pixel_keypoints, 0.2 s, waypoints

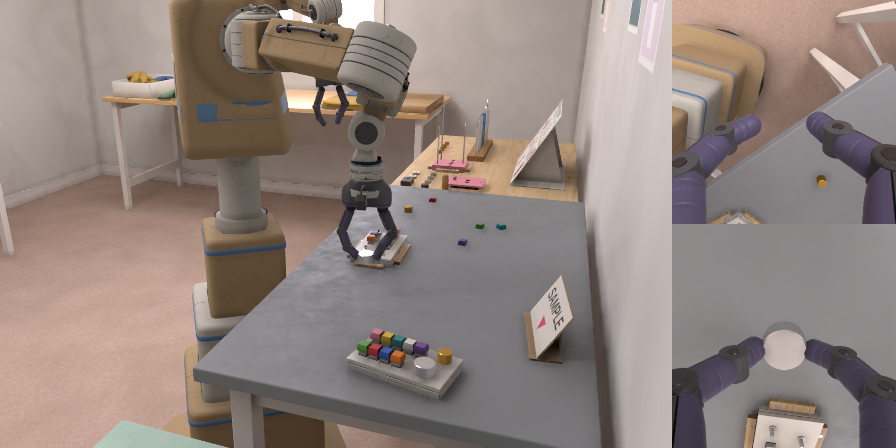R 58 54 1156, 1 94 34, -98 -6 21, 25, tips 0 -21 145, 0 21 146. L -15 -301 1755, 0 94 35, 83 -20 53, 32, tips 0 24 147, 0 -24 147. Base. Camera 1378, -1 -94 -34

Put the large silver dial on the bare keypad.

R529435550537522550522520547t500528486i500460477 L494281500502342501485345499i500500500
